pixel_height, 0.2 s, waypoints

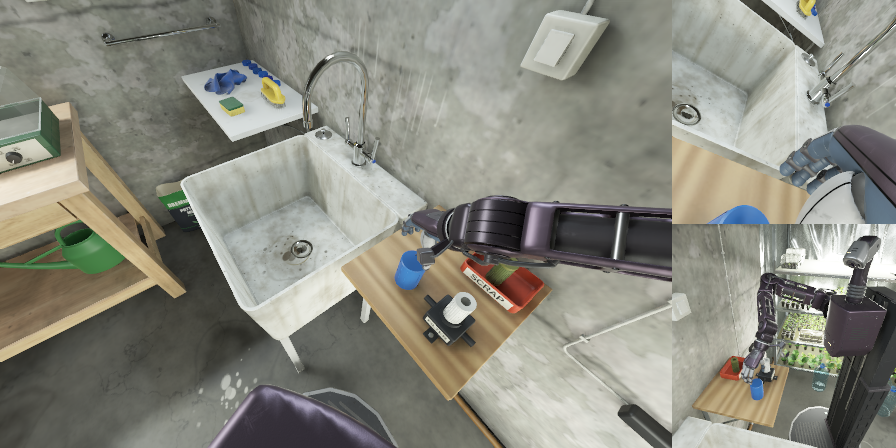R 155 415 281, 0 100 0, -25 0 97, 70, tips 12 -2 105, 18 80 106, 4 81 106, -11 81 102, -23 79 90. Base. Camera 548, 0 77 63, 100 0 0

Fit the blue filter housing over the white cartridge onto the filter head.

R415253110500499501499t500500500i500500500m500500500r500500500l499502499 B500500500
